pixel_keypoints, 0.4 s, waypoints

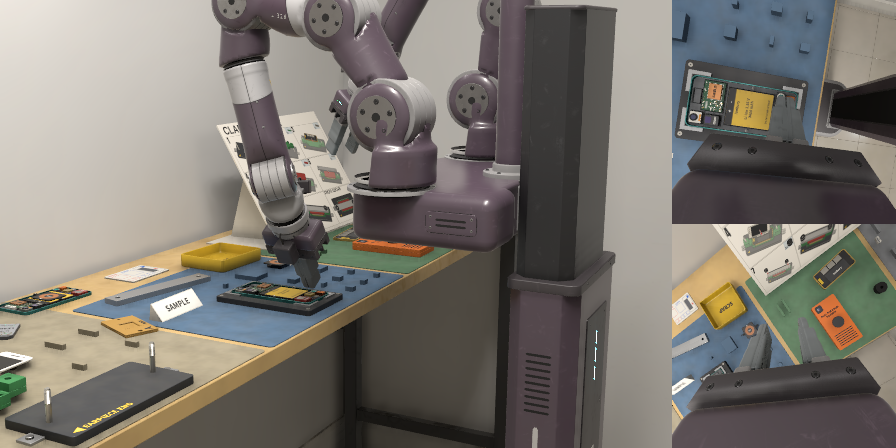R 12 -157 1879, -32 75 58, 81 -11 58, 39. L -43 92 1605, 24 73 64, 88 11 -46, 0. Base. Camera 455, 0 -98 -20

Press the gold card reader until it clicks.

R525308500 L455509501479586501469583501 B500500500
